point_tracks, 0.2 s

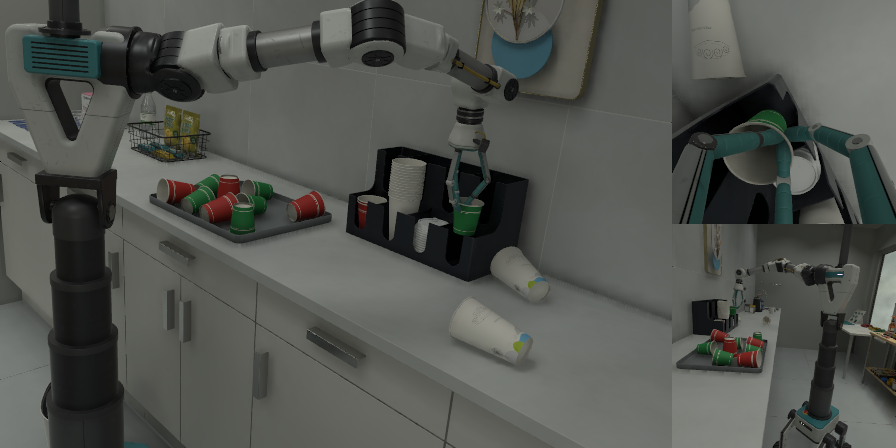R 293 -41 1533, -2 92 38, -96 -12 24, 0, tips 0 -6 199, 6 3 200, -5 2 199. Base. Camera 1486, 8 -95 -31
0: (464.7, 156.3, 1.487)
1: (463.8, 205.9, 1.531)
2: (455.3, 204.9, 1.536)
3: (0.000, -0.006, 0.199)
4: (0.006, 0.003, 0.200)
5: (-0.005, 0.002, 0.199)
base: (0.000, 0.000, 0.000)

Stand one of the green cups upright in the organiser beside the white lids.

0: (462.3, 175.4, 1.501)
1: (461.9, 224.0, 1.545)
2: (453.4, 223.0, 1.550)
3: (0.000, -0.001, 0.197)
4: (-0.002, -0.001, 0.196)
5: (0.002, -0.001, 0.196)
